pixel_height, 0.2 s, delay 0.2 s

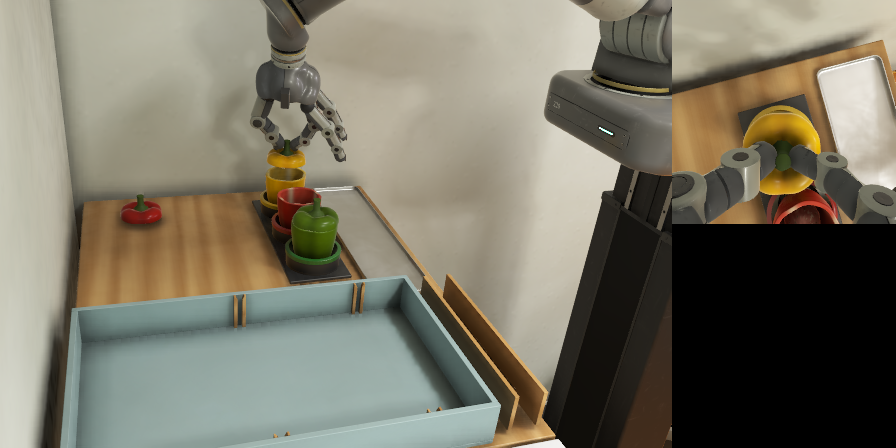R -61 440 1207, 0 94 34, 100 0 -2, 8, tips 0 -17 176, 30 101 173, 0 13 178, -30 101 173. Camera 596, 3 45 89, 100 -7 0

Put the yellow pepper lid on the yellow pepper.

R287143148501510500492t500505498i500500500m500492497r500500500
